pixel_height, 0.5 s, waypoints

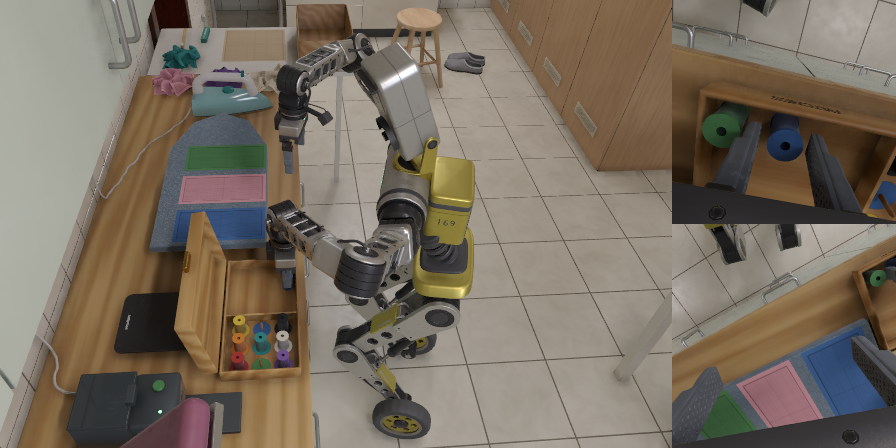R -81 868 1128, 0 100 0, -18 0 -98, 110. L -96 1081 907, 0 100 0, 8 0 -100, 40. Base. Camera 1128, 2 70 71, 100 -3 0

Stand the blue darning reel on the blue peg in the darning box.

R294153261 L286276043500500500483 B500500500
